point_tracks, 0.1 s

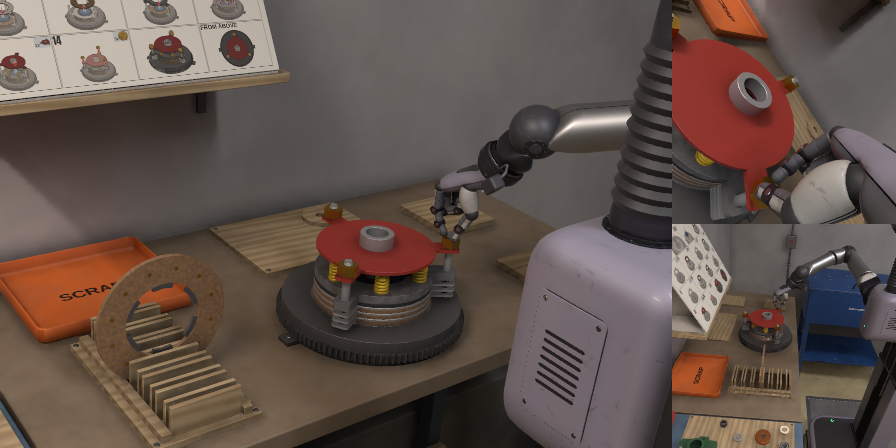R 163 12 1300, -8 90 42, -74 -34 59, 1, tips 19 31 102, 13 53 104, 5 38 52, -8 35 48. Base. Camera 676, 8 -91 -41
0: (462.1, 151.8, 1.249)
1: (456.7, 233.8, 1.293)
2: (444.5, 228.6, 1.306)
3: (0.019, 0.031, 0.102)
4: (0.013, 0.053, 0.104)
5: (0.005, 0.038, 0.052)
6: (-0.008, 0.035, 0.048)
base: (0.000, 0.000, 0.000)

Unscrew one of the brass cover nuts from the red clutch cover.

0: (461.4, 155.0, 1.247)
1: (456.4, 235.8, 1.295)
2: (442.5, 233.0, 1.300)
3: (0.018, 0.058, 0.086)
4: (0.020, 0.019, 0.083)
6: (-0.009, 0.036, 0.047)
